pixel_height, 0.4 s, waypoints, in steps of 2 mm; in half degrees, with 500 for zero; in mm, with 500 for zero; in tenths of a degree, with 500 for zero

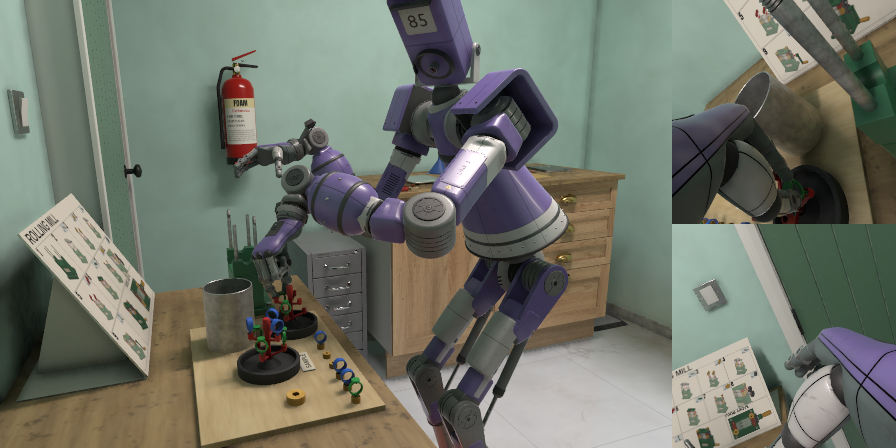R -213 145 1325, -23 49 -84, -97 -16 18, 96, tips 15 -12 123, 21 106 124, 4 106 125, -13 107 122. L -123 340 930, 18 97 -16, 68 -1 73, 4, tips 15 -31 125, 16 -57 126, 7 -44 68, -10 -41 59. Base. Camera 1224, -1 22 98, 100 3 0

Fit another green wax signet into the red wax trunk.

R257170539t500500500r500500500 L276281451512514504508t501504500i499492500m500500502r500501503 B500500500
